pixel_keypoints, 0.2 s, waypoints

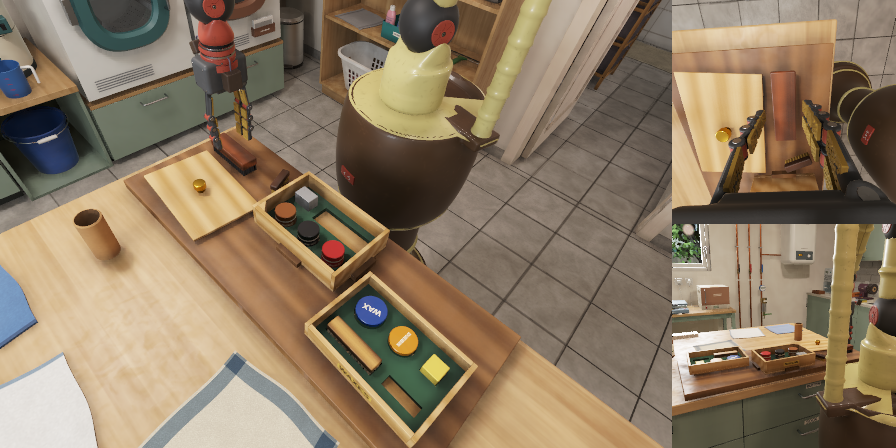R -234 -200 847, -8 65 76, 70 -50 50, 56. Camera 1505, 8 -65 -76

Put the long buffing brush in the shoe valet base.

R388307525381388523409367521
